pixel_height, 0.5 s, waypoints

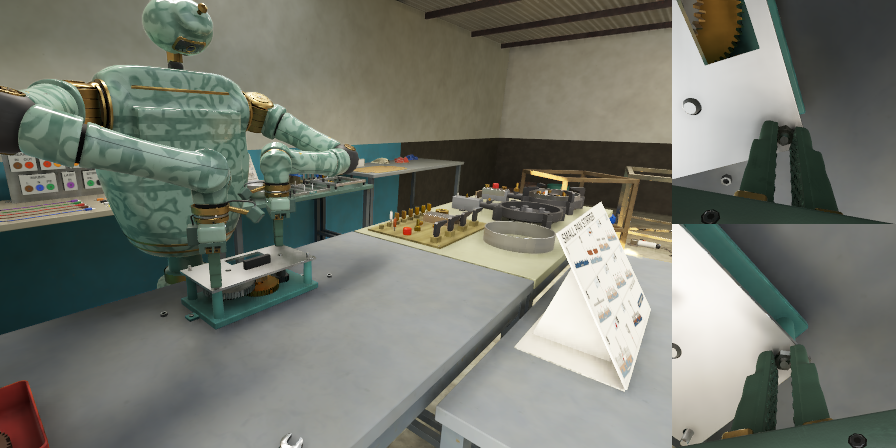R -235 301 679, -1 100 0, 29 0 -96, 12. L -149 301 934, 0 100 0, -28 0 96, 12. Base. Camera 399, 0 26 96, 100 -1 0

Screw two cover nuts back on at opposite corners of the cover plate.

R215278097499635499489 L277239097500635500489 B500500500
